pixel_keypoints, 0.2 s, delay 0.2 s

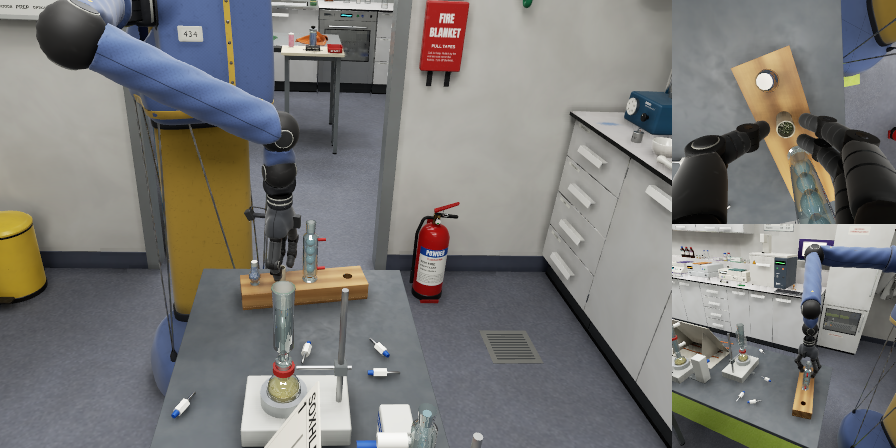R -137 105 1380, -4 85 52, 20 -50 84, 36, tips 0 -30 177, 15 28 178, -15 29 178. Camera 838, 4 -88 -47

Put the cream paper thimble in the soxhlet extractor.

R444501501441571503447555499t500505500i500495500m500495500
